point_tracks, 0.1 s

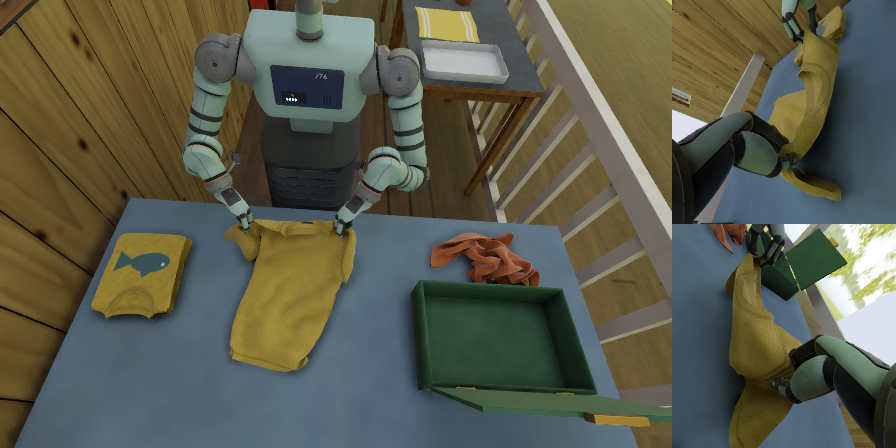R -243 -1 879, -6 62 78, 68 60 -43, 0, tips 13 37 102, 18 47 104, 3 47 103. L 25 14 886, -6 61 79, 73 -51 45, 0, tips 12 -36 103, 17 -48 104, 3 -48 104. Base. Camera 1697, 5 -53 -85
0: (234.5, 191.0, 0.785)
1: (240.6, 220.4, 0.883)
2: (244.8, 225.0, 0.874)
3: (0.013, 0.037, 0.102)
4: (0.018, 0.047, 0.104)
5: (0.003, 0.047, 0.103)
10: (348.2, 198.0, 0.791)
11: (346.9, 226.5, 0.890)
12: (341.5, 230.4, 0.881)
13: (0.012, -0.036, 0.103)
14: (0.017, -0.048, 0.104)
15: (0.003, -0.048, 0.104)
base: (0.000, 0.000, 0.000)

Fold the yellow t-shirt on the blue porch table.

0: (231.2, 189.3, 0.760)
1: (237.5, 220.9, 0.856)
2: (241.6, 225.6, 0.847)
3: (0.014, 0.047, 0.097)
4: (0.017, 0.038, 0.101)
5: (0.004, 0.046, 0.103)
10: (349.7, 197.1, 0.766)
11: (348.4, 227.6, 0.863)
12: (343.0, 231.7, 0.853)
13: (0.015, -0.049, 0.097)
14: (0.017, -0.038, 0.100)
15: (0.004, -0.045, 0.102)
